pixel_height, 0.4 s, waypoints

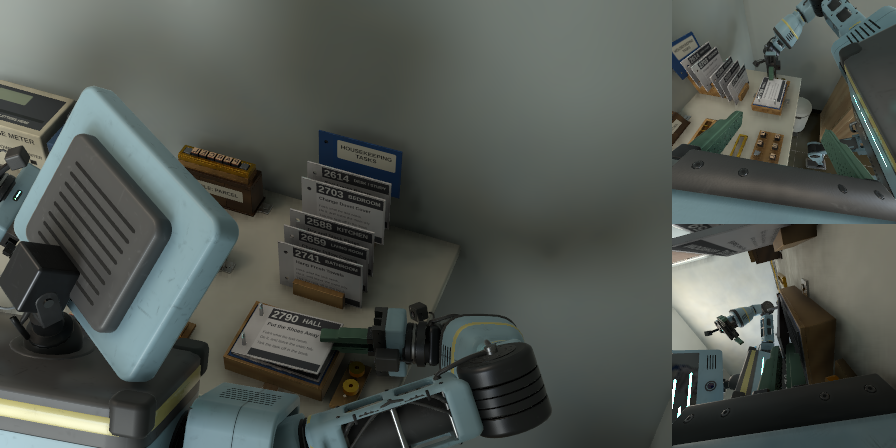R -8 1239 969, -99 10 14, 9 100 -3, 8. L -361 1040 988, 82 54 -18, -31 14 -94, 110. Base. Camera 1295, 0 71 70, 100 0 0

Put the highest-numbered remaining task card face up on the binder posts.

R354338064500500500501
